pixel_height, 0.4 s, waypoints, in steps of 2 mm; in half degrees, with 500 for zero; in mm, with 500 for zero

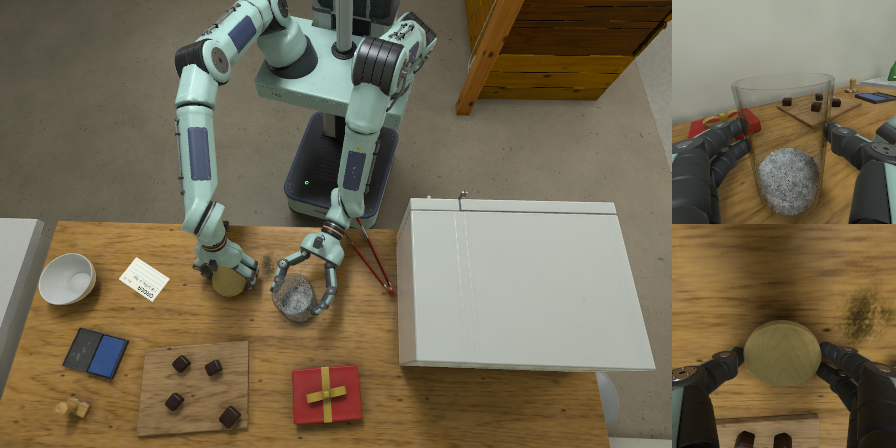R -314 1046 258, -3 97 -24, 99 0 -13, 93, tips 0 -61 177, 15 54 178, -15 55 178. L -116 980 187, -46 18 -87, -88 0 47, 95, tips 0 62 177, 15 -55 178, -15 -56 178. Camera 1975, -2 93 37, 100 2 0

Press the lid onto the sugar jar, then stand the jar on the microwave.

R229276464500500500482t500538495i500470496m500470496 L297296497500500500482t500462495i500530496m500531496
